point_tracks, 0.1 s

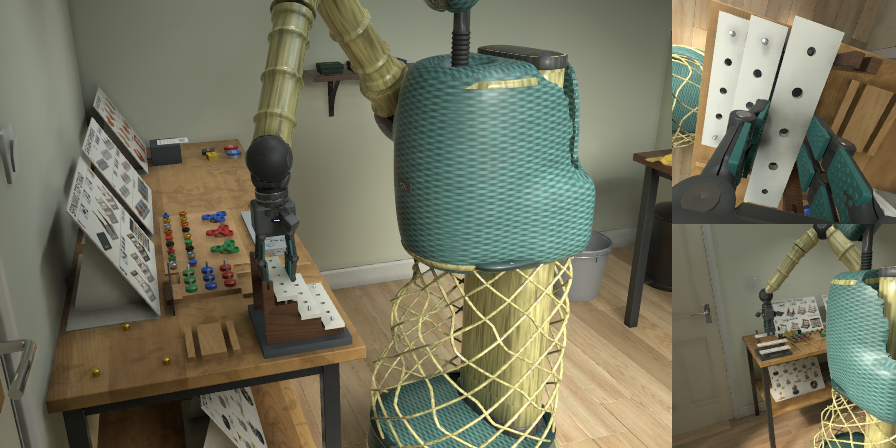R -117 93 1375, 3 93 37, -96 13 -24, 39. Base. Camera 711, -3 -93 -36
0: (272.2, 213.2, 1.331)
1: (290.7, 267.4, 1.382)
2: (261.4, 271.7, 1.368)
base: (0.000, 0.000, 0.000)

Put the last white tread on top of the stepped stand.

0: (273.0, 218.3, 1.335)
1: (288.7, 272.6, 1.385)
2: (264.5, 276.1, 1.373)
